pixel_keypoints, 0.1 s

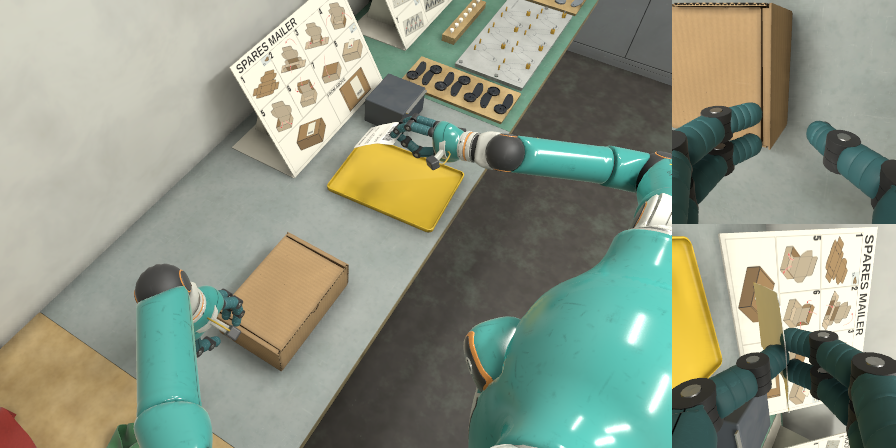R 136 -190 1288, -80 -23 55, -25 -71 -66, 0, tips 0 -5 144, 12 6 146, -12 6 146. L -195 180 1040, 18 38 91, -53 81 -24, 29, tips 0 24 146, 12 -22 147, -12 -22 146. Base. Camera 1881, -1 -61 -79

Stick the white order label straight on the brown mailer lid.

R601404477551395478550384478t500521487i500481490m500482491 L359623506377669505395629506t500500500i500500500m500500500 B500500500
